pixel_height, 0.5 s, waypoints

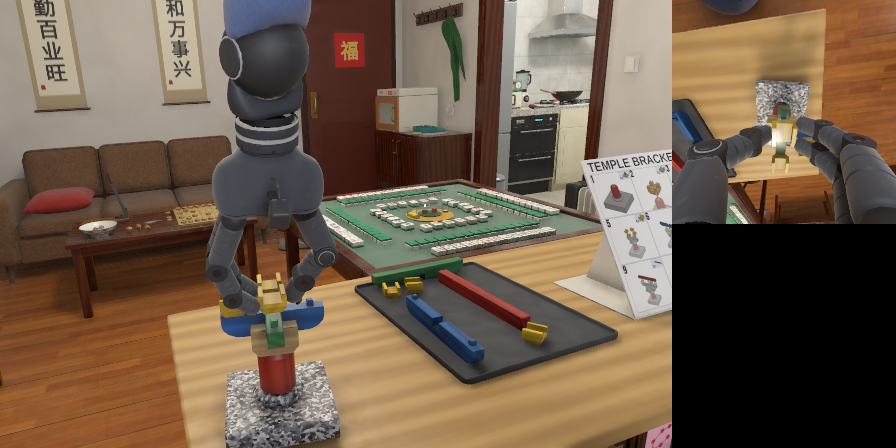R -84 227 536, -8 96 26, -98 -4 -19, 27, tips 0 -25 176, 15 24 178, -15 24 178. Base. Camera 430, -1 27 96, 100 4 0

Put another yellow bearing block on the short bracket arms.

R272292197500501500485t500509497i500493498m500493498 B500500500
